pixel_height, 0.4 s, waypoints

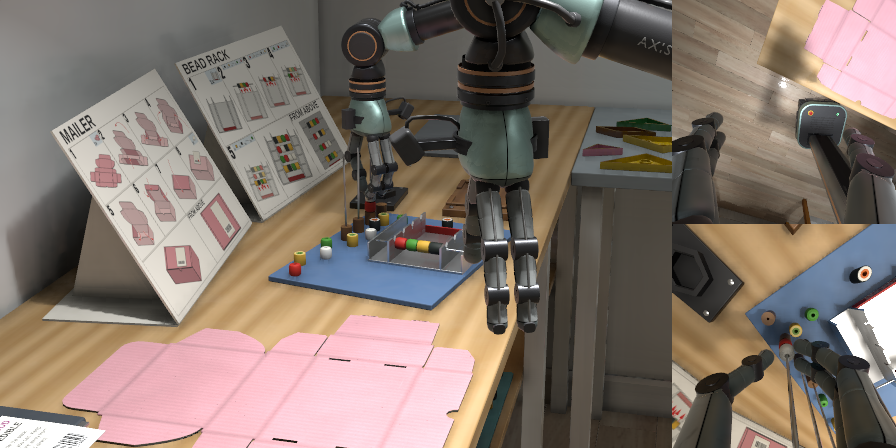R 42 525 1754, 0 100 0, 53 0 -85, 21, tips 0 -20 145, 12 18 147, -12 19 147. L 120 337 856, 0 100 0, -8 0 100, 126, tips 0 75 145, 12 -74 147, -12 -74 147. Base. Camera 599, -1 32 95, 100 2 0

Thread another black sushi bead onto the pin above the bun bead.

R373128170500500500501i500500500m500500500 L491277262 B500500500
